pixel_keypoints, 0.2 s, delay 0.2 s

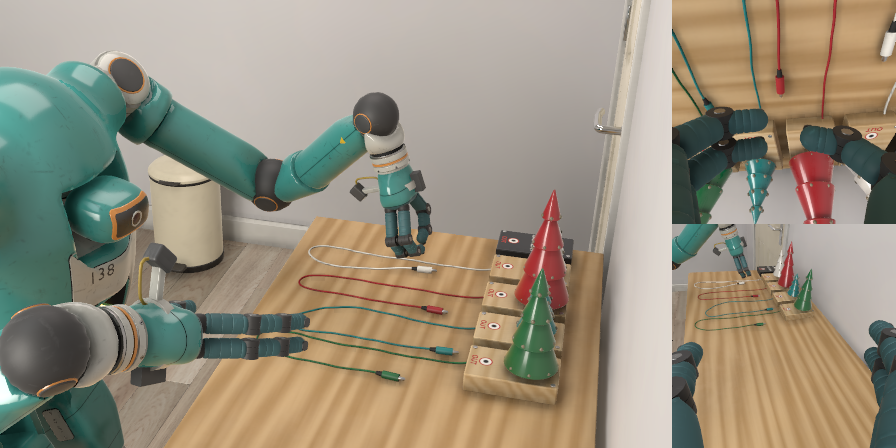R -100 98 962, 58 -2 81, 81 11 -58, 126, tips 0 -75 146, 12 74 147, -12 74 147. L 136 41 1551, 32 89 32, 41 -43 80, 22, tips 0 20 129, 12 -19 130, -12 -19 130. Base. Camera 846, 1 -89 -45

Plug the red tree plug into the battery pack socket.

R313663500349625500457663500 L575450496589542503581560499t500500500i500500500m500500500 B500500500
